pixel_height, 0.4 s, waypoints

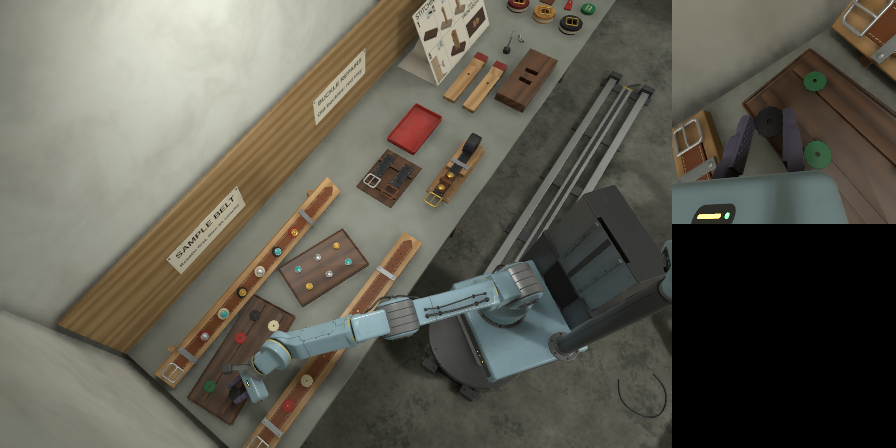R -351 1349 166, -74 53 -41, -49 0 87, 34. Base. Camera 1419, -4 89 44, 100 5 0

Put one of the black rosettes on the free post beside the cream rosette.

R284367075500452500496
